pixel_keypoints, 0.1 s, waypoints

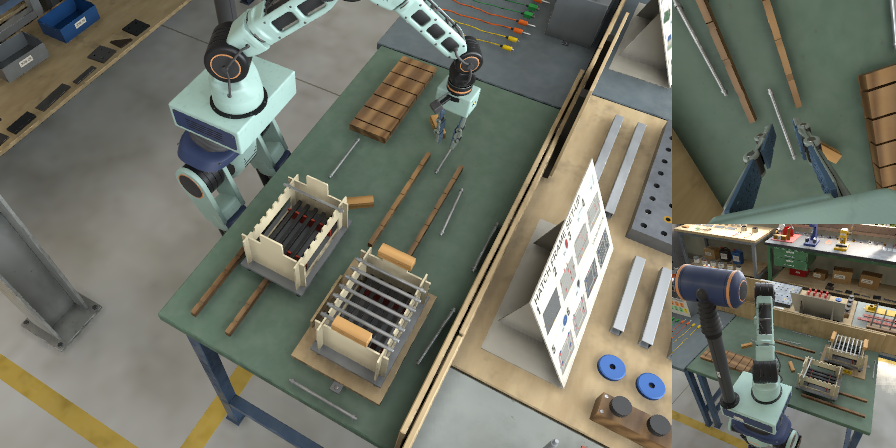R 306 -237 1571, -1 58 82, -83 -46 31, 32. Base. Camera 1231, 0 -58 -82

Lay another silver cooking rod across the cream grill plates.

R620325511620378511604368510 B500500500
